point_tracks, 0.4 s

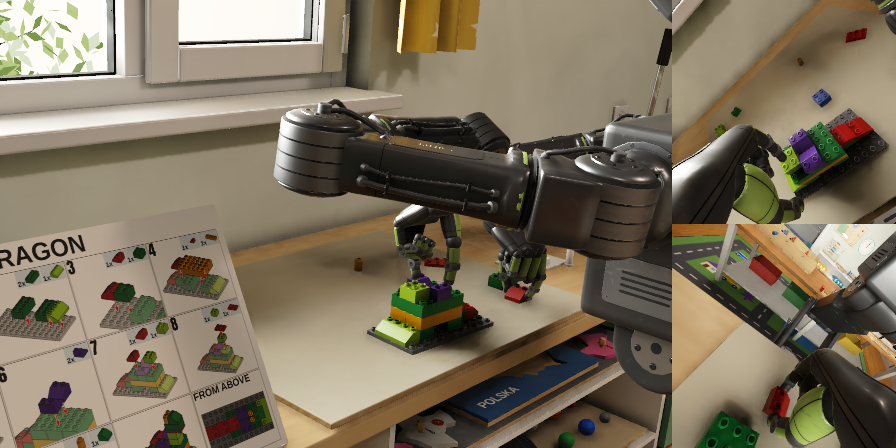R 318 113 1544, -5 96 29, 71 24 -67, 15, tips 15 26 124, 15 67 125, 7 45 63, -10 43 56, -22 42 51. L 143 72 1314, 5 99 16, 67 9 -74, 31, tips 15 -16 125, 16 -80 126, 7 -44 74, -10 -40 66, -21 -39 60. Base. Camera 558, 6 -96 -28
0: (525.7, 221.7, 1.510)
1: (509.5, 285.0, 1.556)
2: (526.7, 290.7, 1.533)
3: (0.015, 0.026, 0.124)
4: (0.015, 0.067, 0.125)
5: (0.007, 0.045, 0.063)
6: (-0.010, 0.043, 0.056)
7: (-0.022, 0.042, 0.051)
10: (429.0, 190.9, 1.294)
11: (444.6, 273.6, 1.295)
12: (418.9, 269.2, 1.332)
13: (0.015, -0.016, 0.125)
14: (0.016, -0.080, 0.126)
15: (0.007, -0.044, 0.074)
16: (-0.010, -0.040, 0.066)
17: (-0.021, -0.039, 0.060)
base: (0.000, 0.000, 0.000)

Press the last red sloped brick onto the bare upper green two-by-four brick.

0: (526.0, 219.7, 1.509)
1: (513.5, 284.3, 1.550)
2: (523.3, 287.6, 1.536)
3: (0.016, 0.036, 0.122)
4: (0.016, 0.057, 0.122)
10: (425.7, 189.7, 1.294)
11: (440.8, 272.3, 1.296)
12: (416.4, 268.2, 1.332)
13: (0.015, -0.017, 0.125)
14: (0.015, -0.078, 0.126)
